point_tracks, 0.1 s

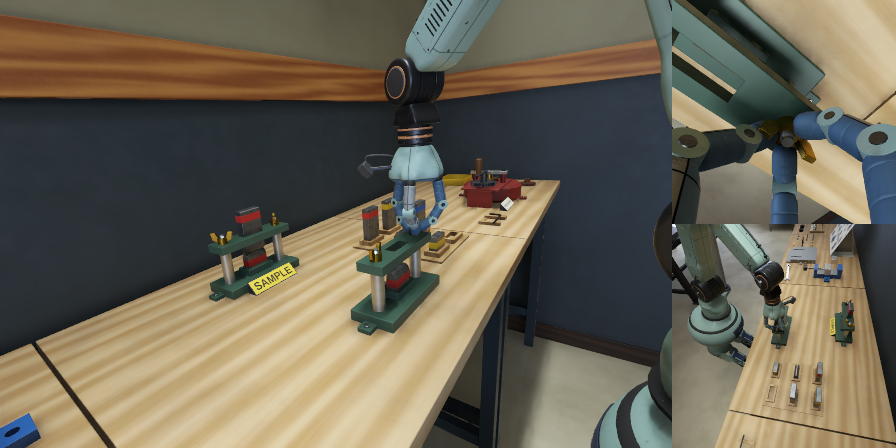R 152 5 617, 9 96 27, 47 -28 83, 11, tips 0 -14 143, 18 6 144, -7 4 140. Base. Camera 1160, -9 -96 -28
0: (414.7, 160.9, 0.584)
1: (414.0, 228.3, 0.604)
2: (418.5, 223.4, 0.630)
3: (0.000, -0.014, 0.143)
4: (0.018, 0.006, 0.144)
5: (-0.007, 0.004, 0.140)
base: (0.000, 0.000, 0.000)

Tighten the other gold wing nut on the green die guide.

0: (412.2, 161.5, 0.586)
1: (412.2, 227.7, 0.611)
2: (415.6, 224.7, 0.627)
3: (0.001, 0.003, 0.132)
4: (-0.015, -0.003, 0.122)
5: (0.004, -0.006, 0.132)
